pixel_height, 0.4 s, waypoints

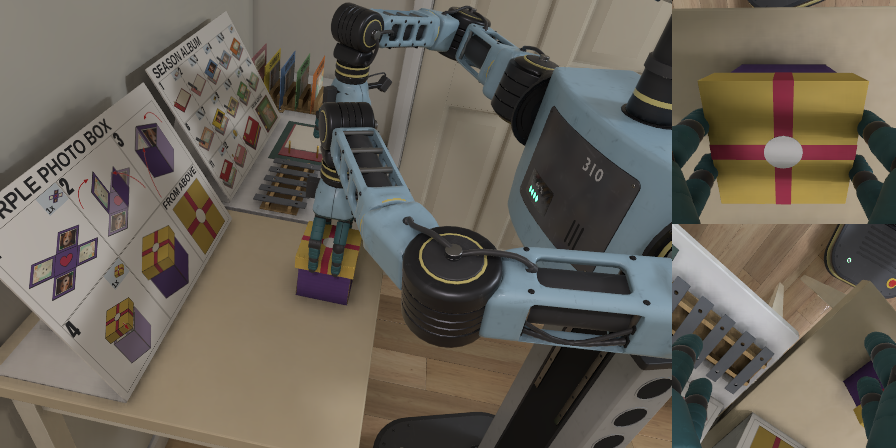R 61 461 849, 0 100 1, 55 0 -83, 111, tips 18 -64 131, 19 64 132, -19 64 132, -19 -64 132. L 46 534 633, 0 100 0, -19 0 -98, 93, tips 19 54 131, 19 -55 131, -19 -55 132, -19 54 132. Base. Camera 623, 6 61 79, 99 -10 0

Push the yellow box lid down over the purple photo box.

R342144162500500500501t500500500i500500500m500500500r500499500 L331235110500500500505t500503500i500497500m500497500r500503500 B500500500
